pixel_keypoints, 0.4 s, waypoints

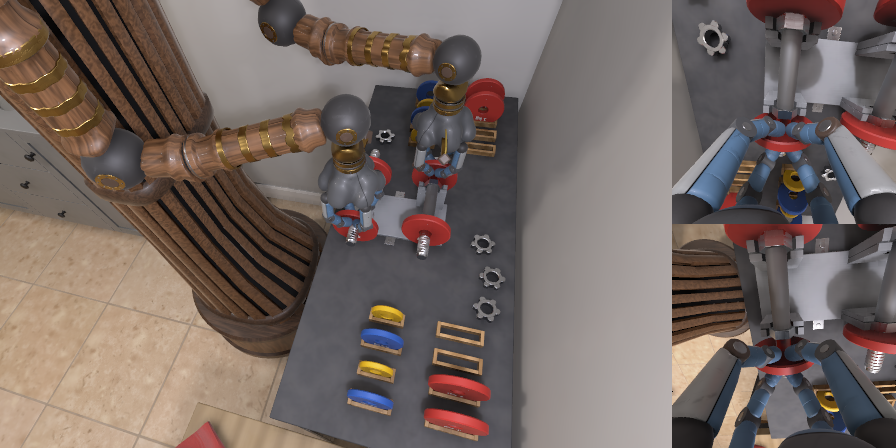R 42 -17 847, 9 54 84, 44 74 -52, 16, tips 0 -19 176, 18 -3 176, -3 17 174, -18 3 176. L 240 -139 903, 9 54 84, -81 53 -25, 15, tips 0 17 178, 15 5 176, -3 -17 178, -18 -5 177. Base. Camera 1621, -9 -54 -84

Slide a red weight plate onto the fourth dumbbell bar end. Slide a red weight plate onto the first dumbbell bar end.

R516426511517471506521481515t498517489i484516490m516479485r519482488 L604364486594423490600418486t498481488i482481488m513529479r522519485 B500500500
